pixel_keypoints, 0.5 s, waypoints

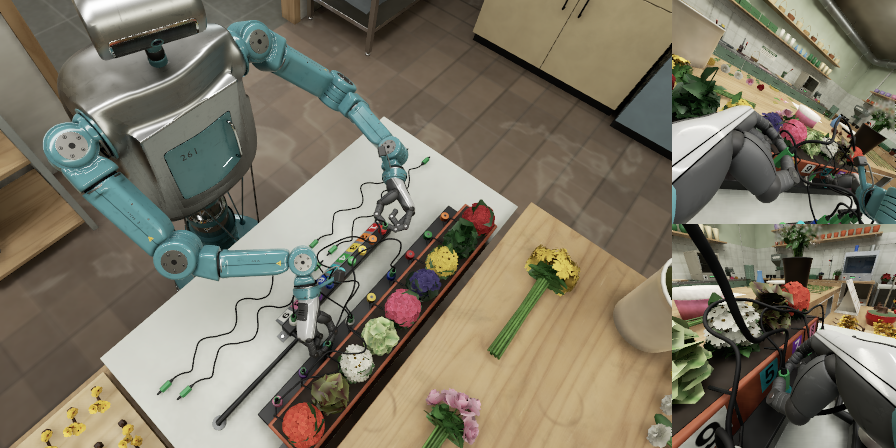R -16 296 1028, 52 71 48, -47 71 -53, 1, tips 21 35 106, 18 58 108, 7 45 63. L 119 11 1063, -59 78 -19, -80 -54 28, 1, tips 18 -35 106, 19 -57 108, 6 -45 63. Base. Camera 1945, 5 -50 -87

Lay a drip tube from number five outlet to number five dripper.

R464637503496674501490689498t496494502i499506500m500498510 L573450500544503499549508501t502486493i503515490m500500500
